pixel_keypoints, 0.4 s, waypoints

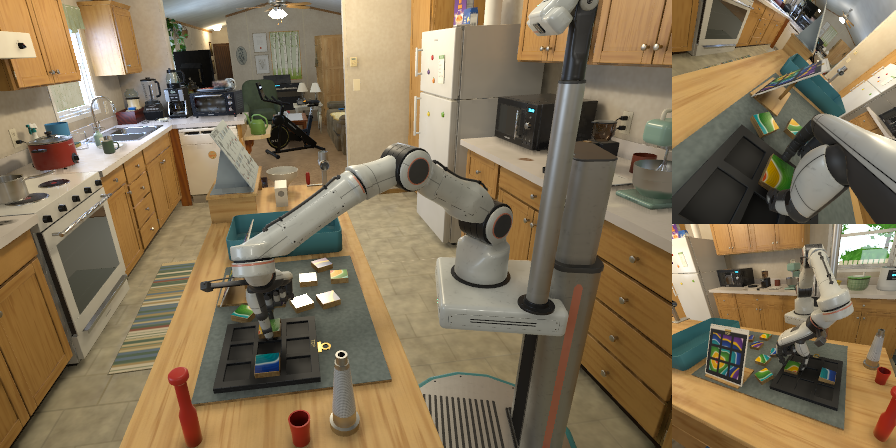R -174 258 1086, 12 91 40, -10 -39 92, 33, tips 21 29 177, 21 103 178, 9 64 89, -15 61 79, -31 59 72. Base. Camera 694, -5 -92 -38

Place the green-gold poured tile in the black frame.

R423581493431651489432629496t500497500i500503500m500500501r500501500l501500500 B500500500
